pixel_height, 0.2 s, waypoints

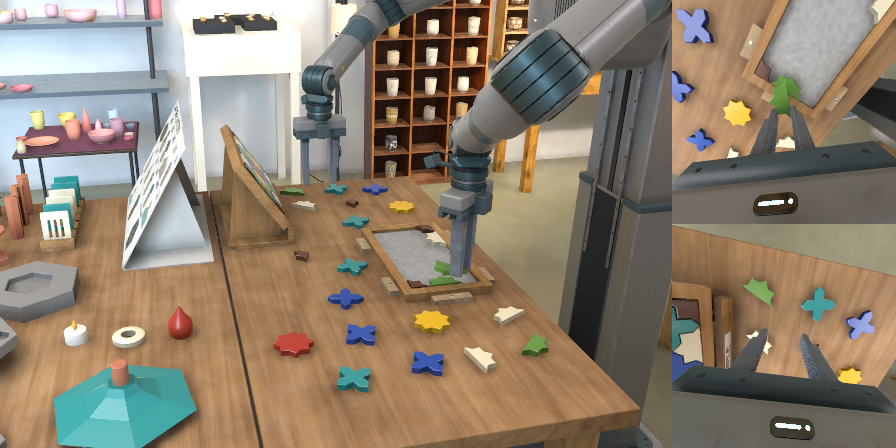R -37 620 1737, 1 100 0, 96 -1 27, 61. L 244 610 1212, -1 100 -1, 60 1 80, 23. Base. Camera 683, 0 40 92, 100 -1 0

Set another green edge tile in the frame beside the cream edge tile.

R298172060500543501500 L455246073500546499477 B500500500
